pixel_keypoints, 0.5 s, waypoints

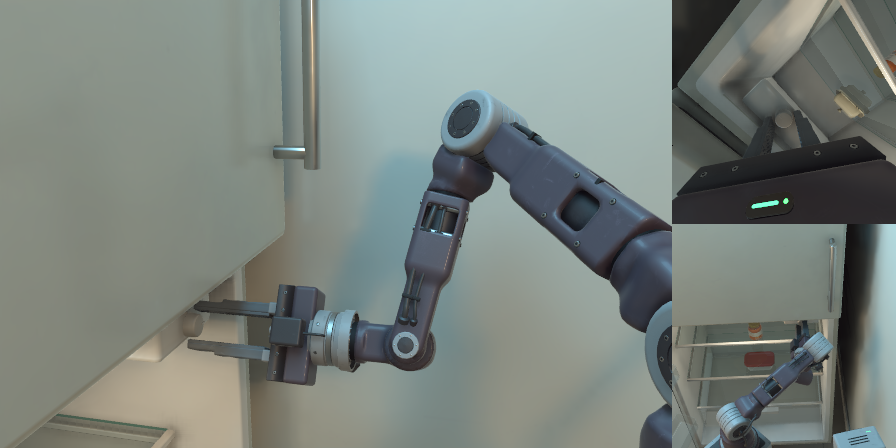R -163 125 764, -97 -5 22, -11 96 -26, 35. Camera 1304, 0 -97 -24

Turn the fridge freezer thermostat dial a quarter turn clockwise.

R524673477432600485421718471
